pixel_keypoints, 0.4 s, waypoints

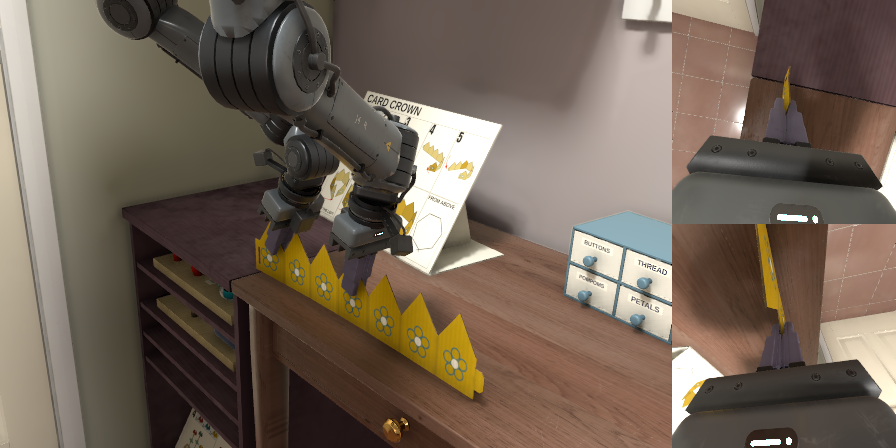R 27 91 1048, -17 83 53, -79 21 -58, 5. L -105 35 1199, -33 68 66, 77 -21 60, 4. Base. Camera 521, 1 -94 -35

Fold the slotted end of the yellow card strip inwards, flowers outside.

R531488504519584501510589503 L461454504451523506442526511 B500500500
